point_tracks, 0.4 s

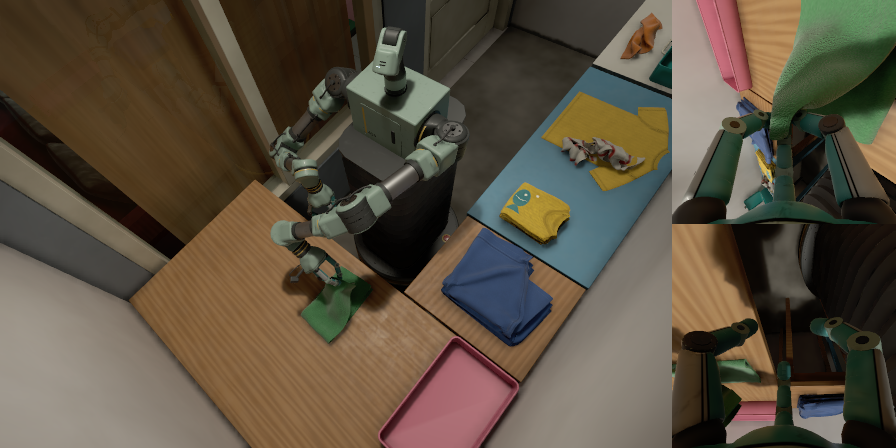R -23 -37 1552, 33 59 73, 93 -34 -14, 67, tips 0 -42 147, 36 21 147, -36 21 147. L 2 191 1363, 69 68 26, -61 35 71, 4, tips 0 10 147, 5 -10 143, -7 -4 147. Base. Camera 2204, -16 -45 -88
0: (317.5, 192.7, 1.464)
1: (318.3, 217.2, 1.558)
2: (339.7, 209.2, 1.546)
3: (0.000, -0.042, 0.147)
4: (0.036, 0.021, 0.147)
5: (-0.036, 0.021, 0.147)
10: (310.1, 256.9, 1.332)
11: (333.4, 281.5, 1.371)
12: (337.8, 279.7, 1.355)
13: (0.000, 0.010, 0.147)
14: (0.005, -0.010, 0.143)
15: (-0.007, -0.004, 0.147)
base: (0.000, 0.000, 0.000)

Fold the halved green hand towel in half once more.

0: (317.5, 192.6, 1.464)
1: (318.2, 217.1, 1.558)
2: (339.7, 209.2, 1.546)
10: (308.0, 256.8, 1.315)
11: (326.3, 283.7, 1.368)
12: (336.3, 280.7, 1.335)
13: (0.000, -0.018, 0.128)
14: (-0.017, 0.010, 0.122)
15: (0.026, 0.015, 0.116)
